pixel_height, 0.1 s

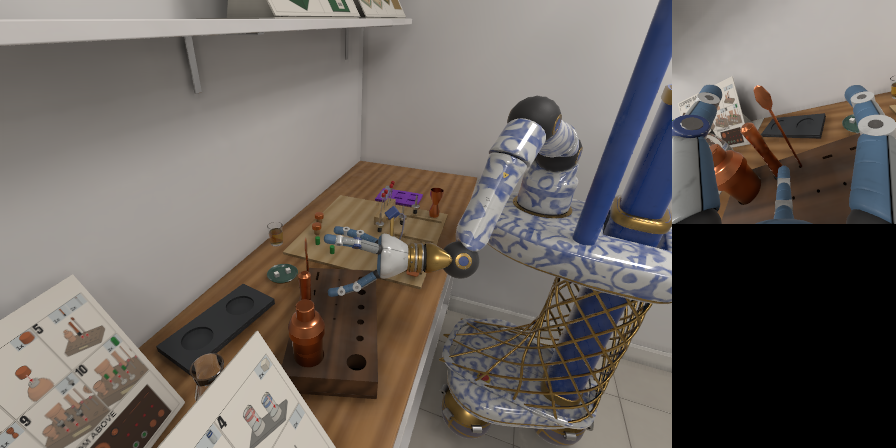R -6 423 621, -99 2 13, 9 81 59, 142, tips 0 -82 147, 70 40 147, -71 41 147. Base. Camera 616, -1 49 87, 100 1 0

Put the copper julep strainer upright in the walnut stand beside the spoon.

R334253193t500506500i498499500m502499500 B500500500
